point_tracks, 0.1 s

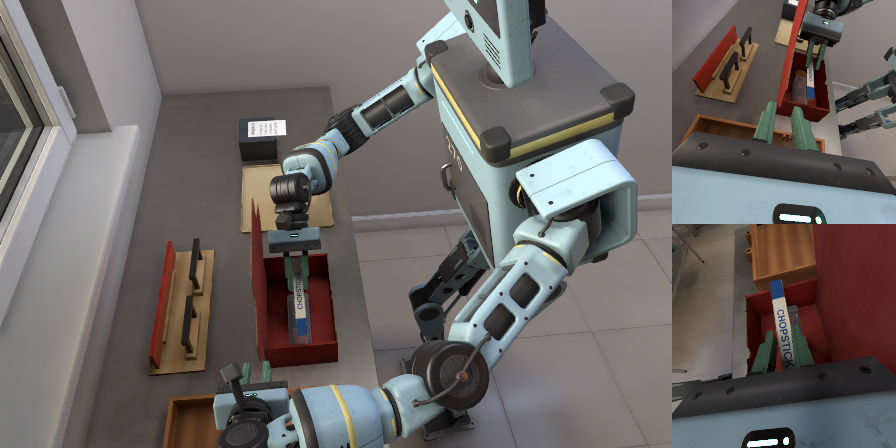R -82 132 1133, 8 99 -6, -99 8 -6, 21. L -137 253 904, -8 -29 95, 99 -8 6, 22. Base. Camera 1841, 0 -68 -73
0: (292.9, 228.7, 1.140)
1: (306.7, 283.0, 1.134)
2: (287.8, 284.7, 1.132)
10: (250.8, 413.4, 0.790)
11: (268.2, 368.2, 0.906)
12: (243.6, 370.6, 0.903)
base: (0.000, 0.000, 0.000)

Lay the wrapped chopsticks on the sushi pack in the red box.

0: (293.3, 229.6, 1.139)
1: (306.6, 284.0, 1.133)
2: (288.6, 285.6, 1.131)
10: (250.8, 413.1, 0.790)
11: (268.2, 368.0, 0.906)
12: (243.6, 370.4, 0.903)
